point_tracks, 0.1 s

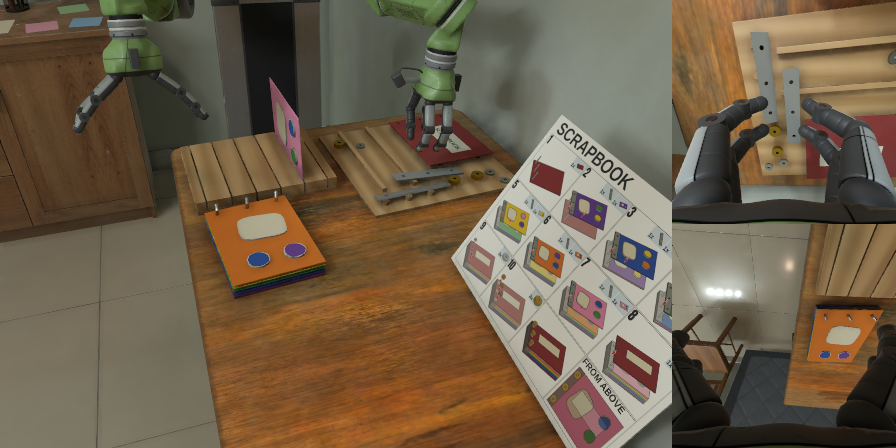R -335 -168 999, 4 93 36, 92 -17 34, 126, tips 18 -101 127, 18 101 130, -18 102 128, -18 -103 128. L 177 -169 1151, -11 84 53, -24 -54 81, 37, tips 18 27 146, 18 -26 146, -18 -26 146, -18 26 146. Base. Camera 654, 0 -81 -59
0: (131.2, 55.0, 0.955)
1: (97.9, 131.2, 0.974)
2: (185.1, 121.8, 1.024)
3: (0.018, -0.101, 0.127)
4: (0.018, 0.101, 0.130)
5: (-0.018, 0.102, 0.128)
6: (-0.018, -0.103, 0.128)
10: (434.9, 80.5, 1.088)
11: (418.0, 132.9, 1.174)
12: (428.2, 144.7, 1.128)
13: (0.018, 0.027, 0.146)
14: (0.018, -0.026, 0.146)
15: (-0.018, -0.026, 0.146)
16: (-0.018, 0.026, 0.146)
base: (0.000, 0.000, 0.000)

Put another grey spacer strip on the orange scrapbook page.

0: (105.0, 37.1, 0.953)
1: (71.1, 113.9, 0.965)
2: (160.4, 106.3, 1.016)
4: (0.018, 0.102, 0.128)
5: (-0.018, 0.102, 0.129)
6: (-0.018, -0.102, 0.128)
10: (436.3, 90.1, 1.106)
11: (419.4, 140.0, 1.195)
12: (431.8, 152.4, 1.151)
16: (-0.018, 0.027, 0.147)
